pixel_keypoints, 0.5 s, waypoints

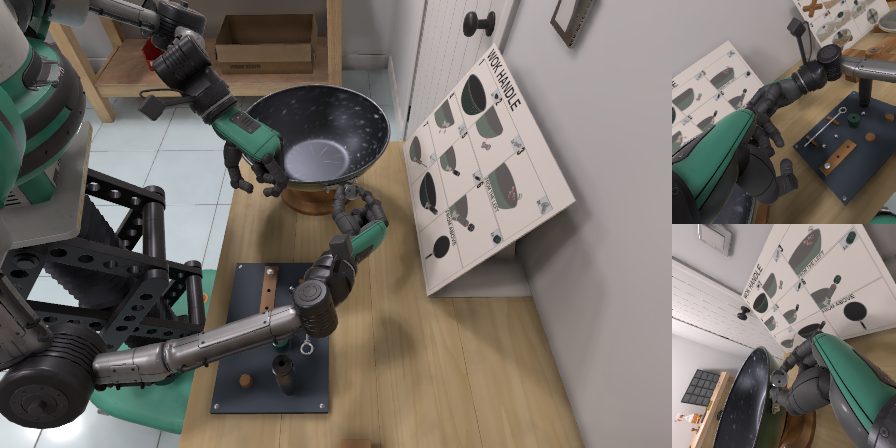R 26 -51 667, -25 -76 59, 94 -5 33, 11, tips 16 29 125, 15 64 125, 7 45 63, -10 43 56, -22 42 51. L -124 -47 648, 1 79 61, -94 -19 26, 8, tips 18 -30 106, 18 -64 108, 6 -43 74, -10 -40 66, -22 -39 59. Base. Camera 646, -1 -62 -78

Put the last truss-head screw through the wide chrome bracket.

R536539500509454503520453497t504537484i507464482m500500500r500500500l501499501 L417459517424526545434535544t501501501i500500500m500500500r500500500l500500500 B500500500
